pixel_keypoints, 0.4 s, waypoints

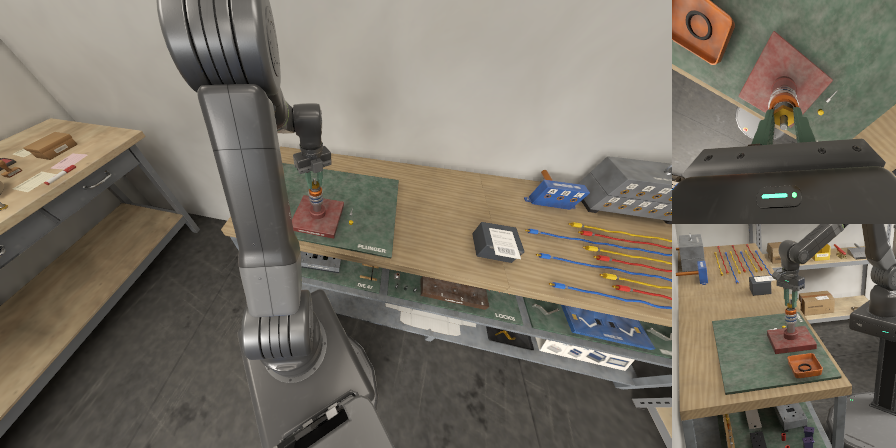R -74 -142 781, 0 63 77, 89 -35 29, 26. Base. Camera 708, 0 -63 -77

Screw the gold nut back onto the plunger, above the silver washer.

R475393499471442497485434501 B500500500
